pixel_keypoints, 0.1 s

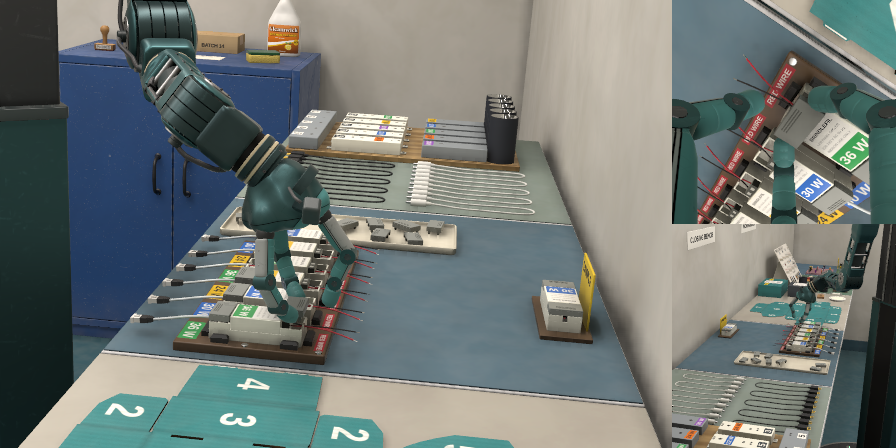R -34 86 1109, 21 95 25, -97 16 18, 42, tips 0 -26 151, 26 15 152, -27 16 152. Base. Camera 462, 5 -96 -28

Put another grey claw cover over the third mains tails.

R446465500489609502449619499t500500500i494497498m506497498 B500500500
